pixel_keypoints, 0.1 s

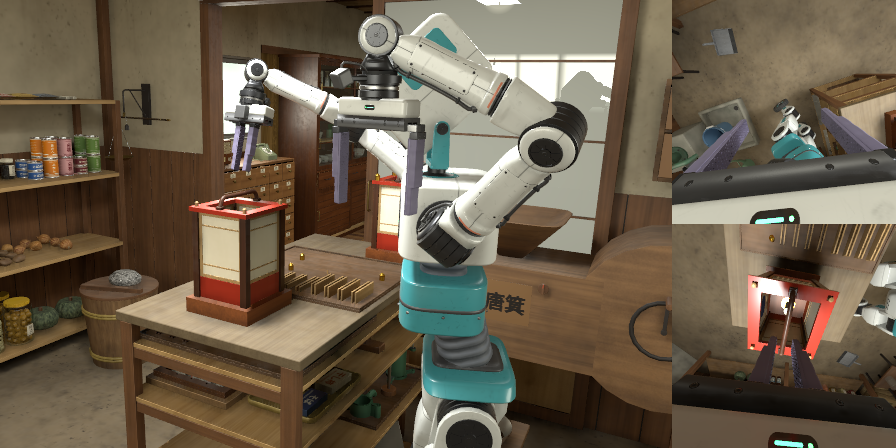R -257 -156 1590, -16 99 1, 88 14 -44, 26. L 63 -37 964, -3 97 22, -78 -16 60, 128. Base. Camera 604, 3 -98 -22

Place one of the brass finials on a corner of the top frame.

R418351523404413524419416527 L540354501 B500500500
